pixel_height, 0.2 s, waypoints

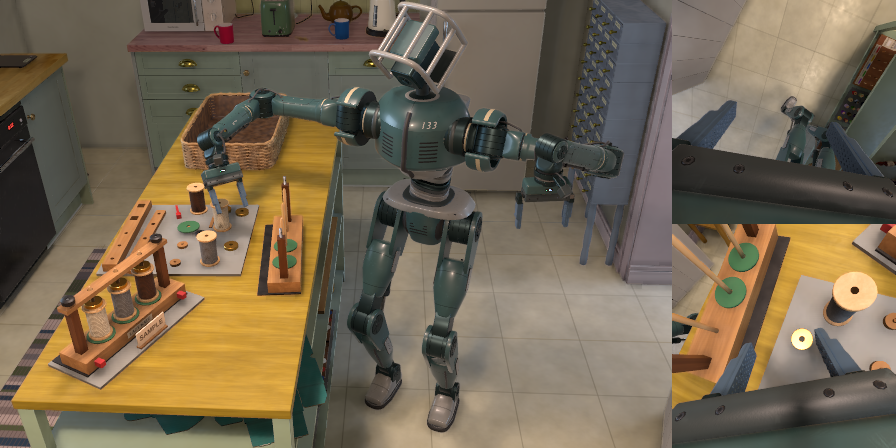R -336 1046 1840, 29 80 -52, -88 0 -48, 72. L 504 960 1570, 1 100 -1, -100 1 -2, 110. Base. Camera 1179, -1 52 86, 100 3 0

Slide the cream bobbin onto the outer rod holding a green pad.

R225199140504518502500 L541221219 B500500500
